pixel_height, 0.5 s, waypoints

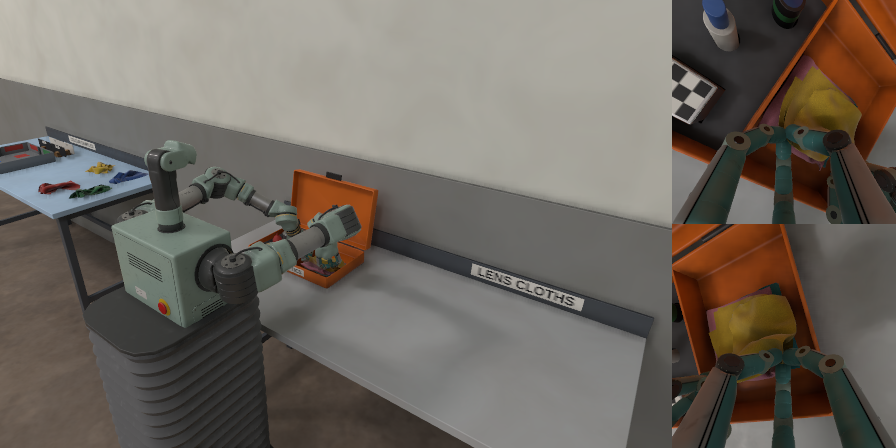R -15 904 1521, 14 91 40, 10 39 -92, 2, tips 0 -11 144, 7 3 143, -9 4 145. L -110 905 1579, 29 91 30, 80 -40 45, 0, tips 0 10 145, 5 -3 143, -6 -4 143. Base. Camera 966, 0 43 90, 100 -1 0

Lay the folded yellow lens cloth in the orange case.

R329265059499500500498t500510494i485493491m517492489 L306257056499500500500t500489493i487508491m513508491 B500500500
